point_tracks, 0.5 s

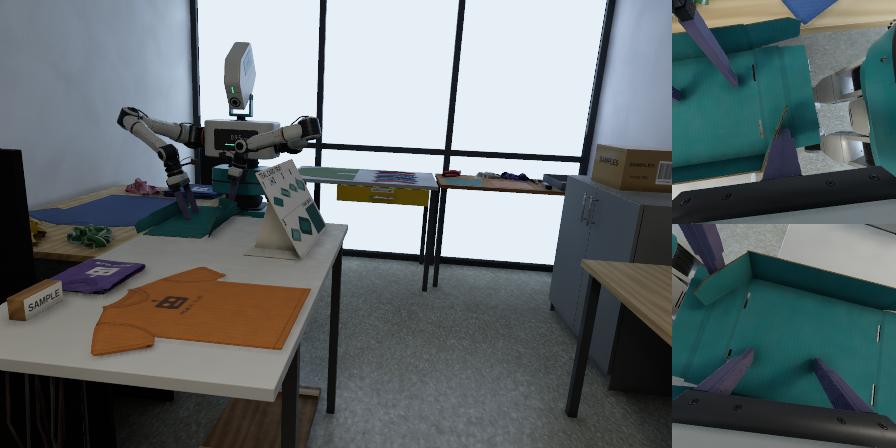R -591 -44 1985, 30 92 23, 1 24 -97, 109. L -460 -91 2111, -28 92 29, 9 -27 96, 0. Base. Camera 480, 4 -97 -24
0: (179.7, 184.7, 1.957)
1: (194.9, 209.0, 2.048)
2: (186.2, 215.9, 1.923)
10: (235.4, 176.1, 2.077)
11: (230.1, 201.6, 2.121)
12: (228.7, 202.6, 2.101)
base: (0.000, 0.000, 0.000)

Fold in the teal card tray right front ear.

0: (180.2, 186.8, 1.961)
1: (195.5, 210.9, 2.052)
2: (186.8, 218.0, 1.926)
10: (228.9, 176.5, 2.038)
11: (223.2, 202.7, 2.079)
12: (221.7, 203.6, 2.059)
